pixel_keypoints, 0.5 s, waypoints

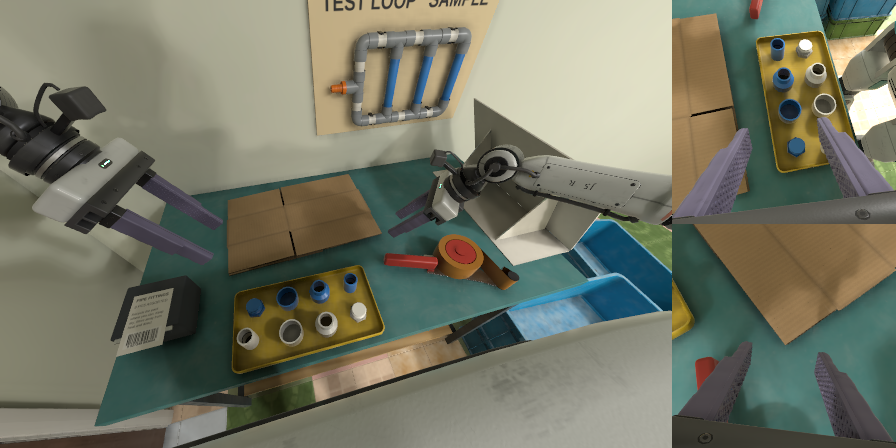R 167 -4 602, -51 41 76, 43 -64 63, 66. L -213 23 371, 55 55 63, 18 66 -73, 69. Base. Head -14 50. Camera 1337, 0 -64 -77

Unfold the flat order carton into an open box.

R556429621523467637544457606 L334446911369523911373481840 B500500500
